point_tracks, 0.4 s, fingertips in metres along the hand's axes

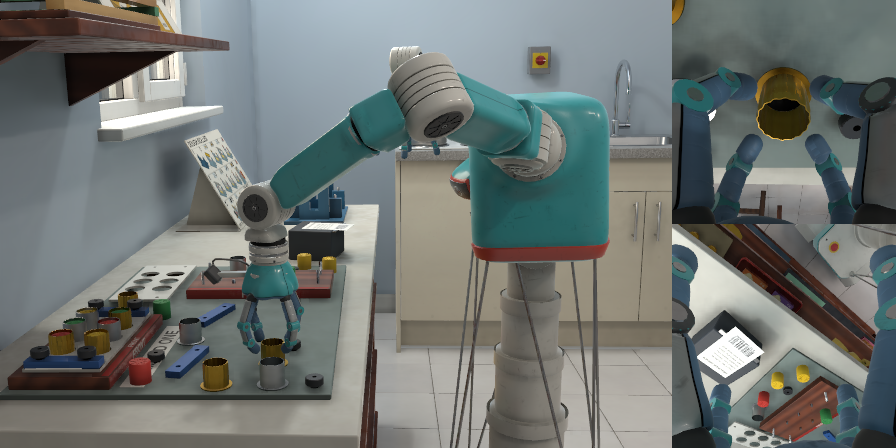R 172 -178 1864, 2 98 20, -16 20 -97, 126, tips 0 -73 123, 72 0 123, 0 72 123, -72 0 123. L -98 179 1183, 2 98 20, -68 -13 72, 50, tips 0 31 123, 32 0 123, 0 -32 123, -32 0 123. Base. Camera 457, -2 -98 -20
0: (405.5, 99.9, 1.840)
1: (407.8, 146.7, 1.935)
2: (403.3, 153.1, 1.793)
3 thumb: (0.000, -0.073, 0.123)
4 index: (0.072, 0.000, 0.123)
5 middle: (0.000, 0.072, 0.123)
6 ring: (-0.072, 0.000, 0.123)
10: (268.4, 263.9, 1.159)
11: (257.8, 333.7, 1.209)
12: (285.7, 344.8, 1.158)
13 thumb: (0.000, 0.031, 0.123)
14 index: (0.032, 0.000, 0.123)
15 middle: (0.000, -0.032, 0.123)
16 ring: (-0.032, 0.000, 0.123)
base: (0.000, 0.000, 0.000)

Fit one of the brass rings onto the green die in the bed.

0: (405.5, 99.8, 1.840)
1: (407.8, 146.6, 1.935)
2: (403.4, 153.0, 1.794)
10: (269.5, 271.1, 1.162)
11: (258.3, 340.4, 1.211)
12: (286.1, 351.9, 1.161)
14 index: (0.031, 0.000, 0.123)
15 middle: (0.000, -0.031, 0.123)
